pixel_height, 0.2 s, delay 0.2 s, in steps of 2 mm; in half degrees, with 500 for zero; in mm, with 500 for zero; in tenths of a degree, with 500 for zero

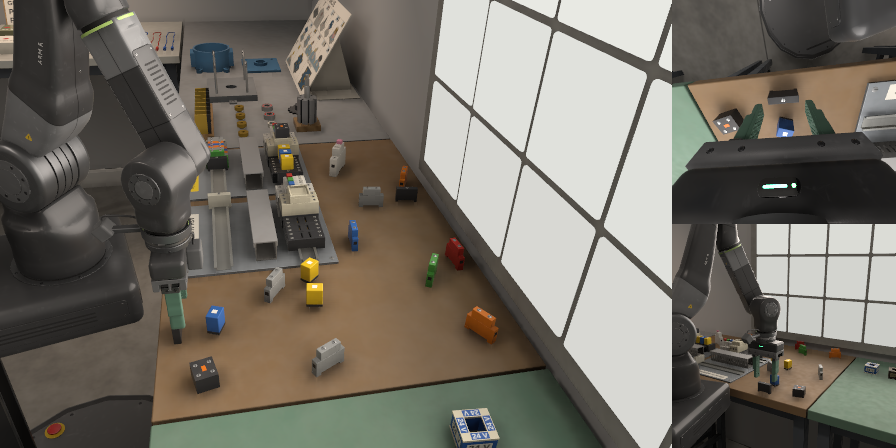R -227 585 671, 0 100 0, -18 0 98, 60. Base. Camera 1494, 2 54 84, 100 -3 0

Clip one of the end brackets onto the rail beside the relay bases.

R180320438 B500500500
